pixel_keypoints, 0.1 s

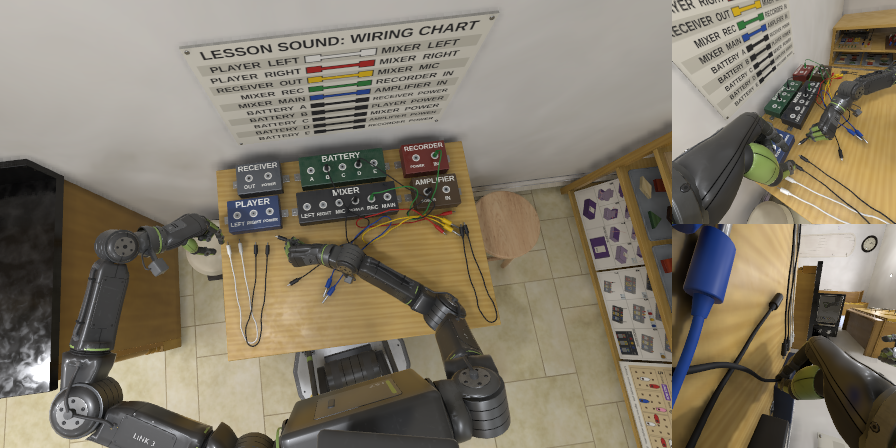R -131 56 1134, -43 -51 74, -86 49 -16, 0, tips 9 43 124, 18 48 125, 7 44 67, -10 42 60, -21 40 54. L -294 53 903, 34 44 83, -58 79 -18, 6, tips 15 -32 124, 15 -62 126, 6 -43 74, -10 -40 66, -22 -39 60. Base. Camera 1965, 0 -21 -98

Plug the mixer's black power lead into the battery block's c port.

R471562506t506504499i500495498m500500500r500500500l500500501 L346499500375539499384522501t500500500i500500500m500500500r500500500l500500499 B500500500
